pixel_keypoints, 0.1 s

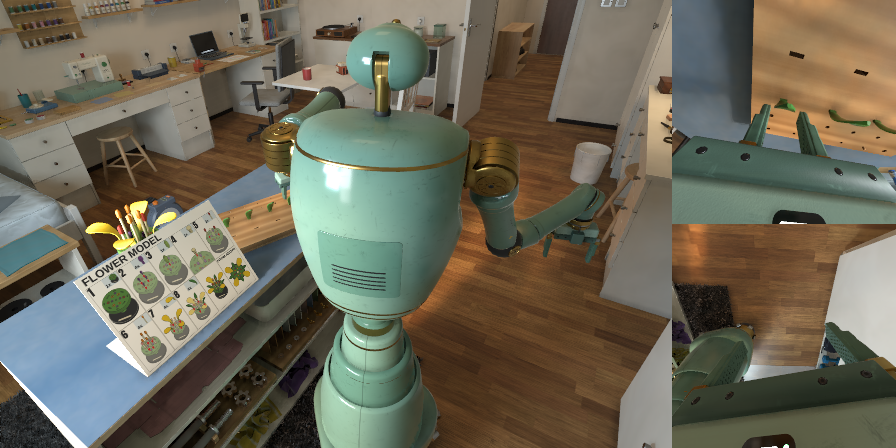R 730 99 1253, 6 82 57, 95 12 -28, 110. L -184 -120 1582, -11 65 76, -84 35 -41, 38. Base. Camera 876, -5 -82 -57

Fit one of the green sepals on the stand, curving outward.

R738499500 L455426506448462506461456506 B500500500
